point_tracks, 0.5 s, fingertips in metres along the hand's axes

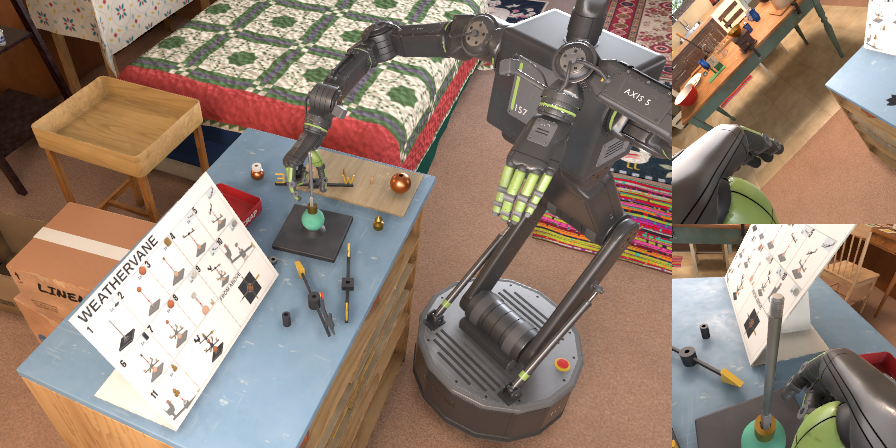R -62 -77 1432, 24 93 29, -87 34 -35, 32, tips 15 14 125, 15 79 125, 6 44 74, -10 40 66, -21 39 60. L 304 -54 1023, 1 72 69, 59 -56 58, 96, tips 15 12 123, 21 -106 124, 4 -106 125, -13 -107 122, -28 -104 102. Base. Camera 1059, -1 -72 -69
0: (295.8, 141.6, 1.397)
1: (318.7, 187.0, 1.441)
2: (299.2, 194.0, 1.423)
3 thumb: (0.015, 0.014, 0.125)
4 index: (0.015, 0.079, 0.125)
5 middle: (0.006, 0.044, 0.074)
6 ring: (-0.010, 0.040, 0.066)
7 little: (-0.021, 0.039, 0.060)
10: (529.8, 132.6, 0.940)
11: (528.6, 173.7, 1.056)
12: (499.8, 210.0, 0.989)
13 thumb: (0.015, 0.012, 0.123)
14 index: (0.021, -0.106, 0.124)
15 middle: (0.004, -0.106, 0.125)
16 ring: (-0.013, -0.107, 0.122)
17 little: (-0.028, -0.104, 0.102)
base: (0.000, 0.000, 0.000)

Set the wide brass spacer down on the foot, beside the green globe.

0: (296.4, 142.1, 1.393)
1: (318.5, 188.2, 1.435)
2: (298.6, 194.7, 1.418)
3 thumb: (0.015, 0.015, 0.125)
7 little: (-0.021, 0.039, 0.059)
10: (529.8, 132.4, 0.940)
11: (528.5, 173.5, 1.056)
12: (499.8, 209.8, 0.989)
